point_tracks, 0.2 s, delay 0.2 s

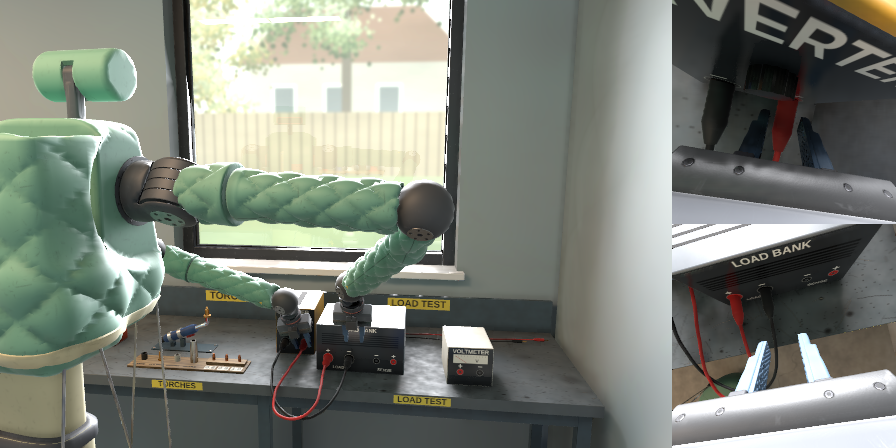R 54 340 1576, 6 81 59, 99 3 -14, 35. L -116 419 1830, 25 80 55, 97 -18 -17, 35. Base. Camera 762, 0 -99 -16
0: (351.4, 307.8, 1.506)
1: (344.0, 335.6, 1.580)
2: (362.2, 336.6, 1.573)
10: (291.8, 319.0, 1.764)
11: (309.3, 341.7, 1.826)
12: (294.2, 344.0, 1.835)
base: (0.000, 0.000, 0.000)

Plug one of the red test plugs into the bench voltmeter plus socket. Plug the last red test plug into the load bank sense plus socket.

0: (351.6, 307.8, 1.506)
1: (344.1, 335.6, 1.581)
2: (362.3, 336.7, 1.573)
10: (291.5, 316.9, 1.759)
11: (309.1, 339.7, 1.821)
12: (293.9, 342.0, 1.830)
